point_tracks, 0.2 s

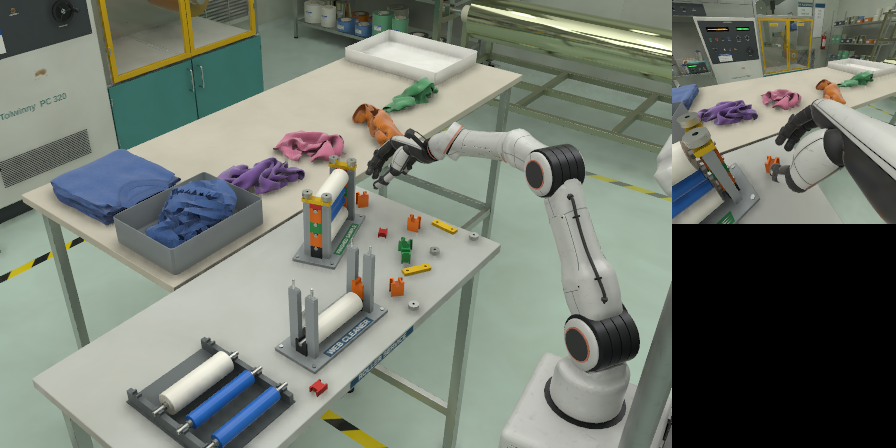R 117 -135 2045, -62 67 41, -15 -62 77, 36, tips 21 38 176, 34 95 178, 9 95 178, -14 57 94, -30 55 84. Base. Camera 1103, 0 -84 -54
0: (402.5, 146.9, 1.996)
1: (377.3, 181.8, 2.024)
2: (373.5, 170.9, 2.067)
3: (0.021, 0.038, 0.176)
4: (0.034, 0.095, 0.178)
5: (0.009, 0.095, 0.178)
6: (-0.014, 0.057, 0.094)
7: (-0.030, 0.055, 0.084)
base: (0.000, 0.000, 0.000)

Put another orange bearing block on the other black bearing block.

0: (403.3, 153.8, 2.020)
1: (378.4, 188.3, 2.048)
2: (374.4, 177.2, 2.091)
5: (0.009, 0.095, 0.177)
7: (-0.031, 0.056, 0.084)
